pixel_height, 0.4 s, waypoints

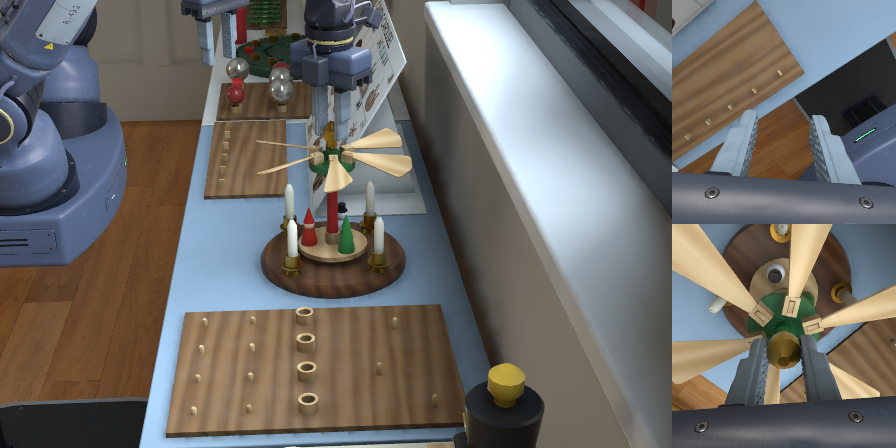R -11 525 1367, 0 100 0, 79 0 -61, 25. L -195 491 1620, 0 100 0, -60 0 -80, 40. Base. Camera 743, 0 44 90, 100 1 0

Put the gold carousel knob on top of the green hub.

R330128217500609500494 L218053252500500500500 B500500500
